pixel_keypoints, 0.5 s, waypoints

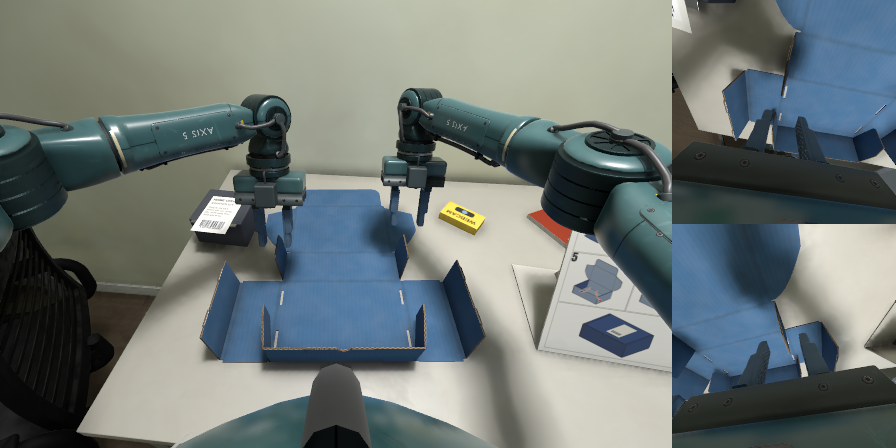R 142 -10 614, -2 92 40, 100 3 -2, 42. L -109 27 552, -1 91 42, 100 3 -4, 34. Base. Head 0 44. Camera 534, 0 -72 -70

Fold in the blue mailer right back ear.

R568466561548545555577545558 L434424499454521500424520500 B500500500
